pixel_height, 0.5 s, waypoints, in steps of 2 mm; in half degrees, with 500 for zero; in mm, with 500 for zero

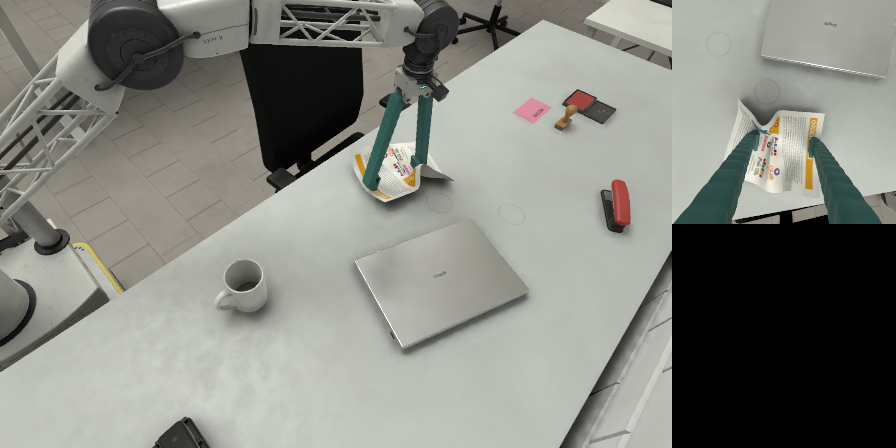R 191 761 765, 0 100 0, -89 0 -46, 128. Camera 1535, 3 79 61, 100 -4 0

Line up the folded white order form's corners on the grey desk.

R399163401499502501460
